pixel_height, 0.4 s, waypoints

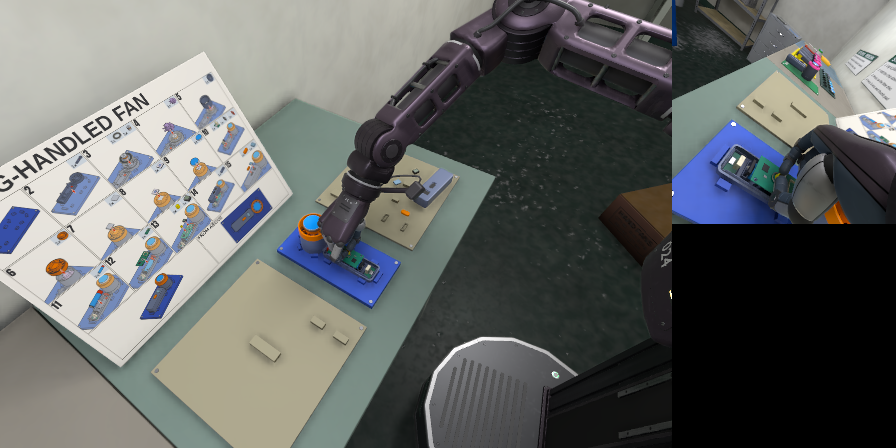R 7 528 341, 1 100 -1, -66 0 -75, 0, tips 15 31 91, 16 46 92, 6 38 52, -9 35 47, -18 35 43. Base. Camera 561, -2 79 61, 100 2 0

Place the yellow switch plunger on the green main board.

R345253028501500501501t501504497i500495498m500500500r500500500l500500500 B500500500
